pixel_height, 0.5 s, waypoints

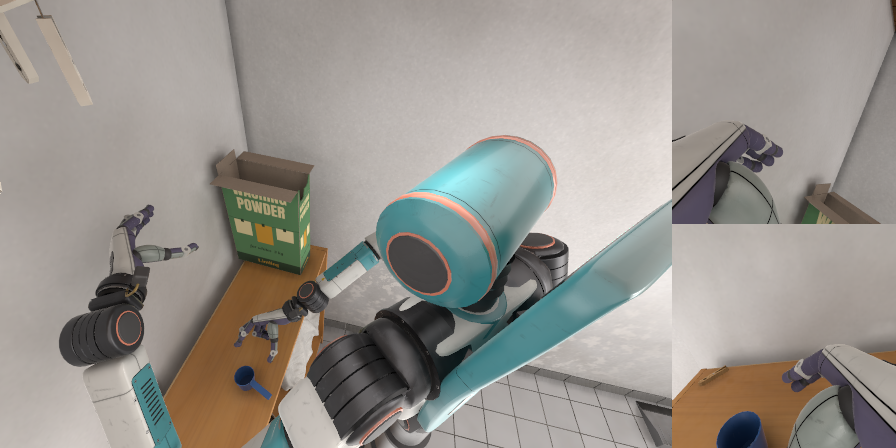R -183 853 398, -30 63 -72, -93 -1 38, 90, tips 15 -5 122, 24 99 120, 6 100 123, -9 31 78, -18 32 71. L -299 423 430, 39 30 87, 80 36 -49, 93, tips 15 10 122, 21 -103 119, 4 -105 123, -13 -106 119, -28 -101 98. Camera 935, 4 67 74, 100 -5 0

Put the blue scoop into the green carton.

R248366053500500500487t500506500i500495501m500491500r500500500l501500501 L168228511
